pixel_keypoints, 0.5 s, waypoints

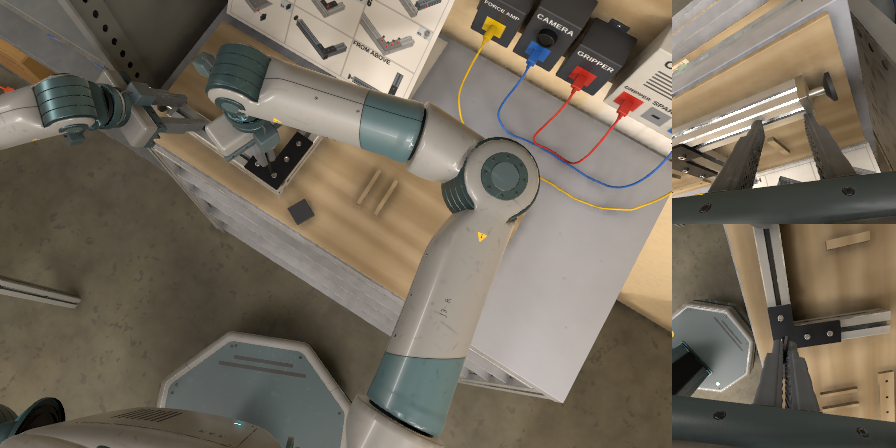R -120 -115 932, -1 24 97, 80 -59 15, 4. L -276 -207 1029, 44 -13 89, -60 -78 18, 50. Base. Camera 1867, 1 -24 -97

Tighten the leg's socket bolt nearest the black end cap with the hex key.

R420351501424400501434391500 L305329504342312504363357503 B500500500
